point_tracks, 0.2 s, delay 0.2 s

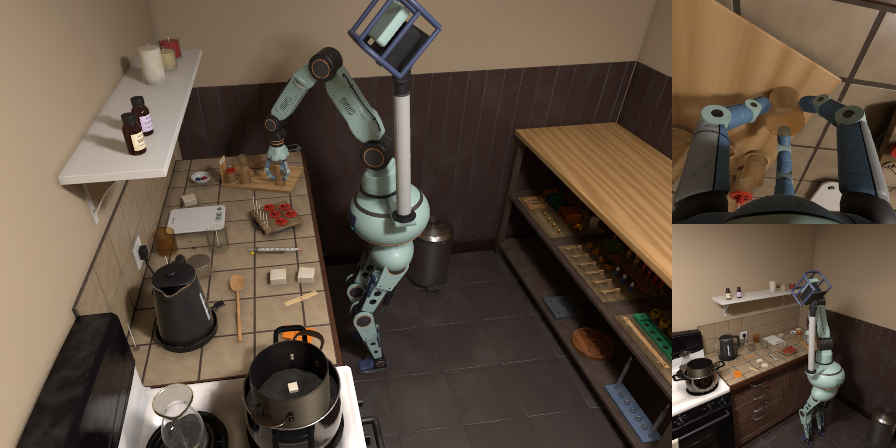R -245 -211 2161, 1 82 58, -24 56 -79, 39, tips 0 -27 147, 24 14 147, -24 14 147. Base. Camera 2034, -2 -82 -57
0: (276.6, 149.8, 2.092)
1: (280.9, 171.3, 2.185)
2: (276.4, 177.9, 2.138)
3: (0.000, -0.027, 0.147)
4: (0.024, 0.014, 0.147)
5: (-0.024, 0.014, 0.147)
base: (0.000, 0.000, 0.000)

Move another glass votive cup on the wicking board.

0: (275.9, 147.0, 2.086)
1: (279.6, 169.6, 2.173)
2: (276.3, 174.4, 2.138)
3: (0.000, -0.015, 0.143)
4: (0.011, 0.006, 0.141)
5: (-0.012, 0.007, 0.142)
